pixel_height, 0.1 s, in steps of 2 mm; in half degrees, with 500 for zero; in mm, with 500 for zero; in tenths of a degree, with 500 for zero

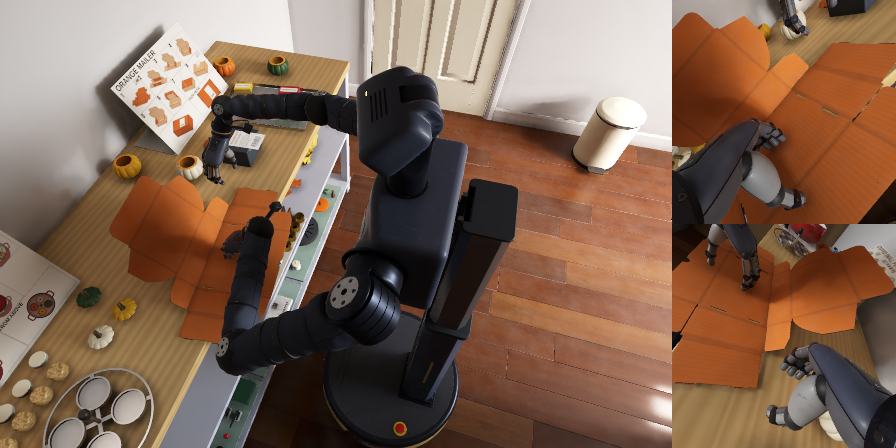R -393 1031 964, 9 99 8, -54 12 -84, 55, tips 15 12 124, 21 82 125, 4 81 125, -12 82 122, -28 84 109. L -300 1081 679, 5 100 -3, 89 -6 -45, 80, tips 15 1 124, 21 -94 125, 4 -95 125, -12 -95 122, -27 -95 107. Base. Camera 1951, -3 81 59, 100 3 0

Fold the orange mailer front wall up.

R228176452503494502499t500500500i500499500m500500500r501499500l499500500 L248255430499500497507t500500500i500500500m501487500r500500500l500499500 B500500500
